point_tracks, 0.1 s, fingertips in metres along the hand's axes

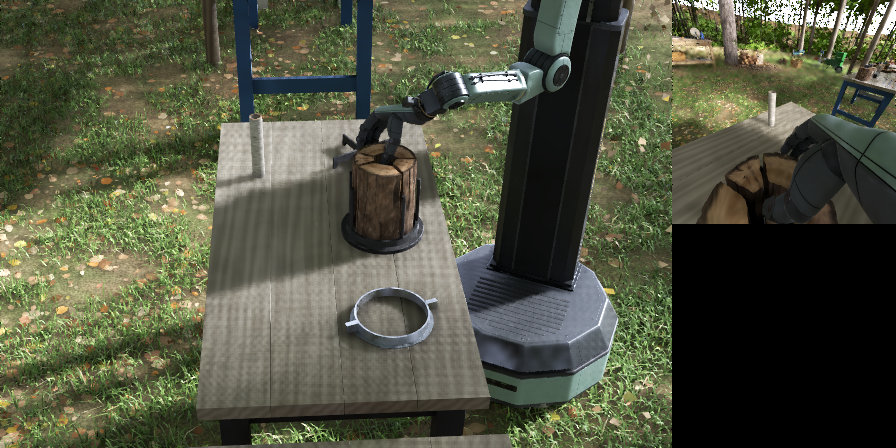R 92 -175 2293, -41 86 31, -52 -50 69, 72, tips 19 11 149, 27 101 150, 5 101 150, -17 102 145. Base. Camera 1412, 0 -81 -59
0: (393.3, 108.2, 2.255)
1: (382.6, 160.4, 2.261)
2: (362.3, 143.6, 2.324)
3 thumb: (0.019, 0.011, 0.149)
4 index: (0.027, 0.101, 0.150)
5 middle: (0.005, 0.101, 0.150)
6 ring: (-0.017, 0.102, 0.145)
base: (0.000, 0.000, 0.000)

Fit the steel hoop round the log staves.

0: (393.3, 107.7, 2.254)
1: (382.7, 159.9, 2.260)
2: (362.2, 143.1, 2.324)
6 ring: (-0.017, 0.101, 0.145)
base: (0.000, 0.000, -0.001)
